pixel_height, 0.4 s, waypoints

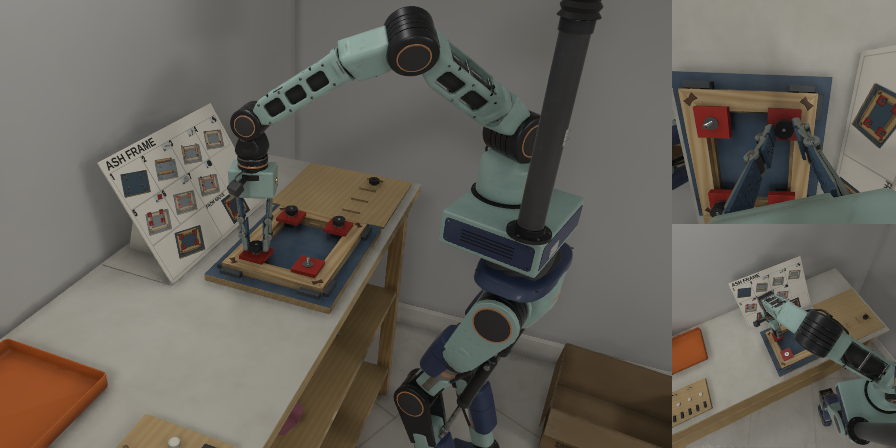R -154 702 1124, 0 100 0, -100 0 7, 31. Base. Camera 772, 2 50 86, 100 -4 0

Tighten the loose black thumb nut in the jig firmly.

R255239073500593500515 B500500500
